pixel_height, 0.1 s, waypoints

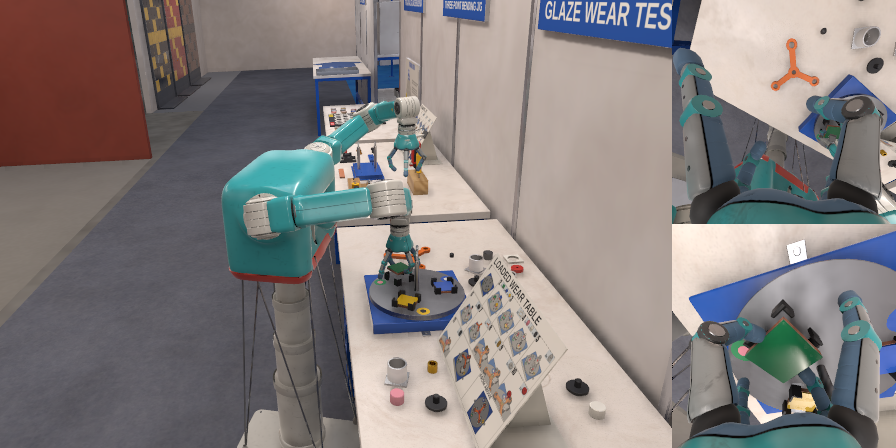R 169 809 1548, 0 100 0, 53 0 -85, 51, tips 0 -33 114, 75 0 122, 0 31 112, -75 0 122. L 220 562 1824, 0 100 1, 99 0 -13, 66, tips 0 39 119, 94 0 111, 0 -39 119, -95 0 109. Base. Camera 897, -2 38 92, 100 4 0

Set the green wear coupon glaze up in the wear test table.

R398270083500501500485t500508497i501500500m500490496r500500500 L405168335500500500501t500500500i502500498m500500501r499500499 B500500500
